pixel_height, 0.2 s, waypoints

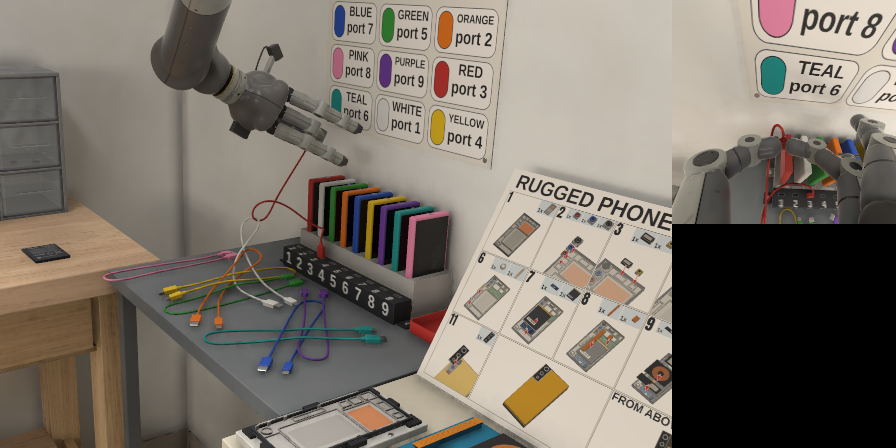R -32 240 1337, 72 51 47, 58 -7 -81, 4, tips 0 -15 158, 30 95 176, 0 12 161, -30 95 176. Base. Camera 473, 1 29 96, 100 -4 0

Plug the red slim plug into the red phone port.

R320140224500500500496t500516489i500500500m500475483r500499500 B500500500
